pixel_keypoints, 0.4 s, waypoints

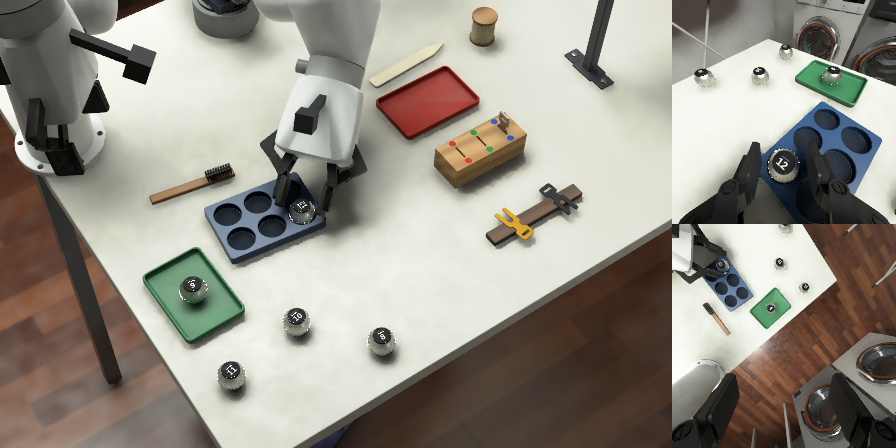R -267 -95 1168, 18 69 70, -11 72 -68, 89. L -42 -39 1463, -25 97 -5, -95 -24 18, 48. Camera 1197, 0 -59 -81

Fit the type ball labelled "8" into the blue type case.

L496314474447440473502458473
